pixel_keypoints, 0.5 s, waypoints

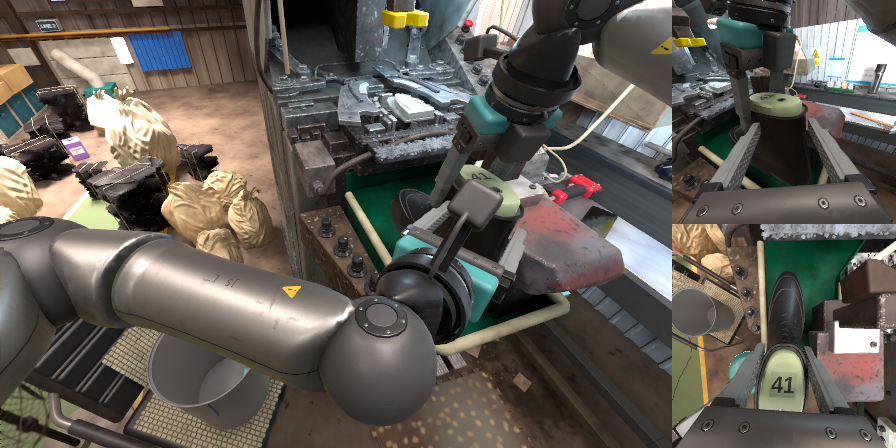R 168 -40 395, -6 56 83, 98 -12 15, 55. L 165 0 335, 62 -35 70, 77 41 -48, 69. Camera 1346, 0 -74 -68

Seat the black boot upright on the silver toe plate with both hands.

R725149199618340302672336299 L626402192726390249628351285
